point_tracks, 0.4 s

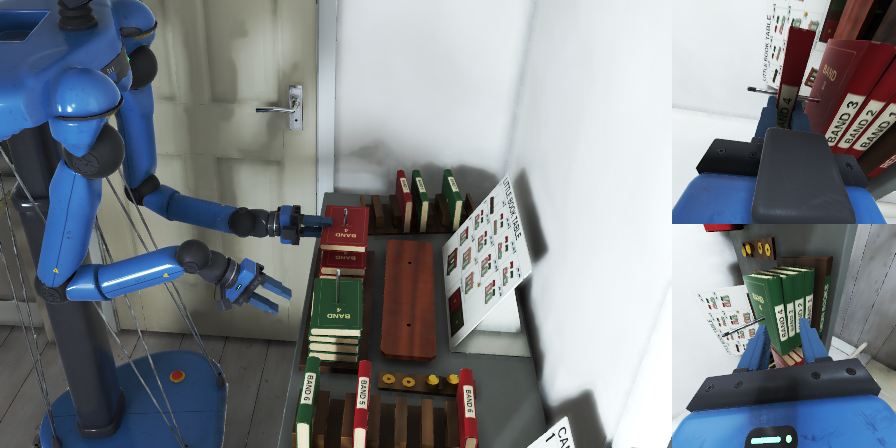R -128 174 1602, 80 46 38, -60 68 43, 43. L -22 8 1834, 100 6 -6, -1 82 57, 22. Base. Camera 1209, 2 -82 -57
0: (233.5, 276.4, 1.557)
1: (286.4, 290.6, 1.589)
2: (271.0, 308.0, 1.616)
10: (281.0, 223.6, 1.842)
11: (326.7, 232.7, 1.846)
12: (326.7, 219.5, 1.822)
base: (0.000, 0.000, 0.000)

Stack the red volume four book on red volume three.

0: (233.5, 276.4, 1.557)
1: (286.4, 290.6, 1.589)
2: (270.9, 308.0, 1.615)
10: (281.1, 231.5, 1.857)
11: (326.4, 242.8, 1.865)
12: (326.5, 225.3, 1.833)
